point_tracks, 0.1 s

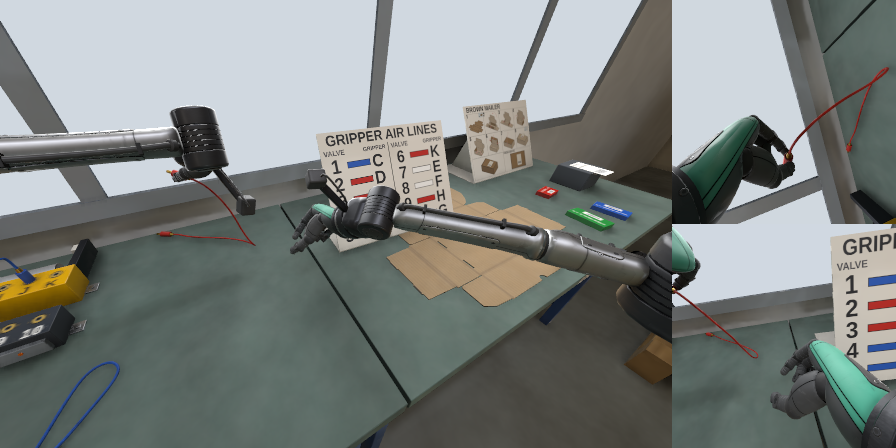R -85 37 512, -67 62 39, -6 -58 81, 17, tips 15 25 124, 15 69 125, 6 43 74, -10 40 66, -21 39 60. L -298 -97 471, -85 27 45, -24 57 -79, 2, tips 15 -35 124, 16 -59 126, 7 -45 63, -10 -43 56, -22 -42 51. Base. Camera 429, 1 -82 -58
0: (333.0, 203.3, 0.465)
1: (294.6, 246.0, 0.497)
2: (295.9, 235.0, 0.527)
3: (0.015, 0.025, 0.124)
4: (0.015, 0.069, 0.125)
5: (0.006, 0.043, 0.074)
6: (-0.010, 0.040, 0.066)
7: (-0.021, 0.039, 0.060)
10: (221.8, 148.3, 0.416)
11: (178.7, 176.0, 0.462)
12: (187.1, 171.3, 0.480)
13: (0.015, -0.035, 0.124)
14: (0.016, -0.059, 0.126)
15: (0.007, -0.045, 0.063)
16: (-0.010, -0.043, 0.056)
17: (-0.022, -0.042, 0.051)
base: (0.000, 0.000, 0.000)

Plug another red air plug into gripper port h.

0: (332.9, 203.8, 0.466)
1: (294.6, 246.3, 0.498)
2: (295.9, 235.3, 0.528)
3: (0.015, 0.024, 0.124)
10: (225.7, 128.8, 0.380)
11: (181.7, 155.4, 0.434)
12: (190.6, 151.8, 0.449)
13: (0.016, -0.042, 0.122)
14: (0.017, -0.051, 0.123)
16: (-0.011, -0.042, 0.056)
